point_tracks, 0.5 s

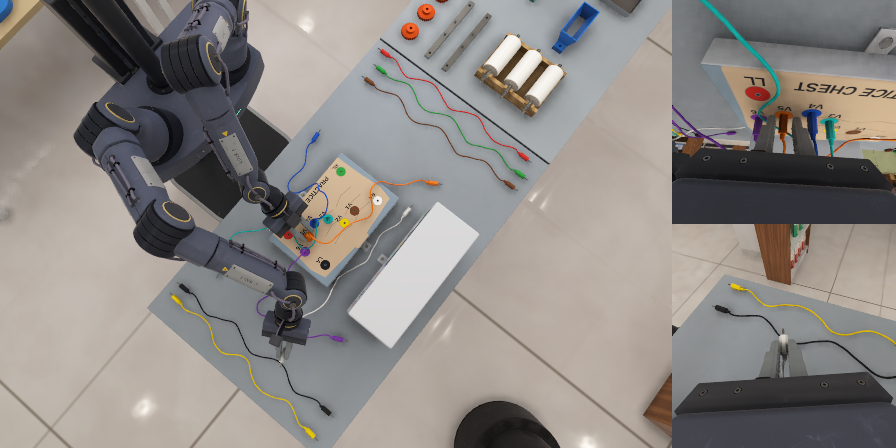R -136 333 1163, -15 81 57, -98 -21 4, 11. L -82 25 1221, 50 52 69, 64 -76 12, 22. Base. Camera 2131, -1 -15 -99
0: (286.4, 320.1, 1.095)
1: (287.9, 353.3, 1.162)
2: (276.3, 350.6, 1.164)
10: (278.7, 208.1, 1.138)
11: (309.7, 226.3, 1.223)
12: (299.8, 238.1, 1.218)
base: (0.000, 0.000, 0.000)

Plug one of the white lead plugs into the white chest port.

0: (239.8, 331.3, 0.968)
1: (242.8, 358.2, 1.054)
2: (234.7, 355.6, 1.055)
10: (272.8, 200.5, 1.101)
11: (304.6, 219.3, 1.189)
12: (294.4, 231.5, 1.184)
